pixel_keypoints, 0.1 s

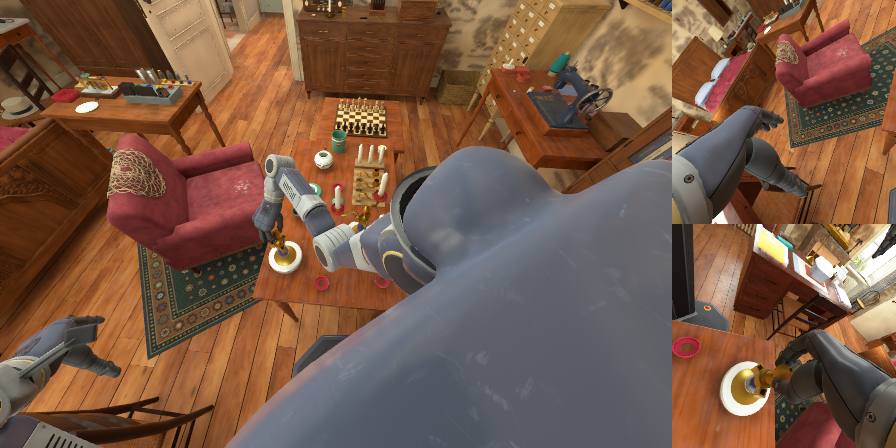R -205 36 767, 0 55 84, -50 73 -47, 18, tips 15 29 124, 24 61 125, 6 63 125, -10 40 59, -21 40 54. L -444 232 427, 0 54 84, 71 60 -38, 96, tips 15 12 123, 21 -106 124, 4 -106 125, -13 -107 122, -28 -104 102. Base. Head -45 57. Camera 871, 0 -54 -84

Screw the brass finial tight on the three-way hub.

R430484499442511494437517505t503532487i497485494m499485493r500501498l500500499 L197669500278718500259645500
